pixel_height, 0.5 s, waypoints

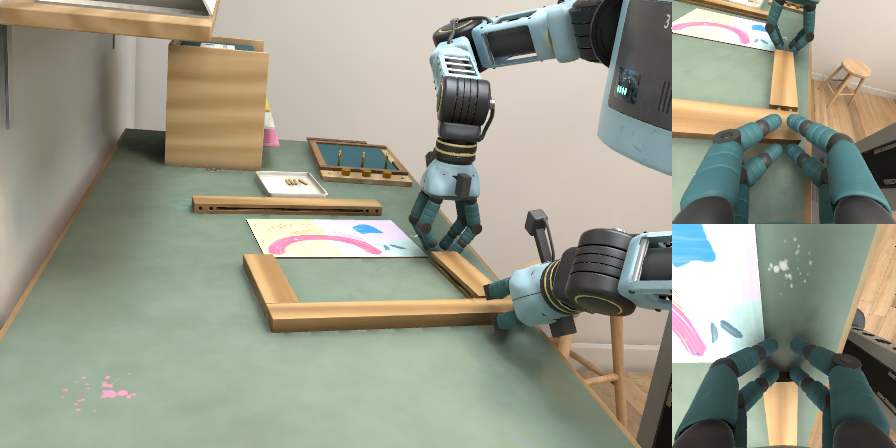R 198 377 1102, 0 100 1, 97 0 26, 12, tips 18 -14 131, 19 14 131, -19 14 131, -19 -13 131. L 257 367 871, -14 54 83, 95 -17 27, 4, tips 19 10 131, 19 -10 131, -19 -9 131, -19 10 131. Base. Camera 396, 3 31 95, 99 -10 0

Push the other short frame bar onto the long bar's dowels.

R444248019499500500499t500500500i500500500m500500500r500499500 L509304025501500500499t500500500i500500501m500487504r500501500 B500500500
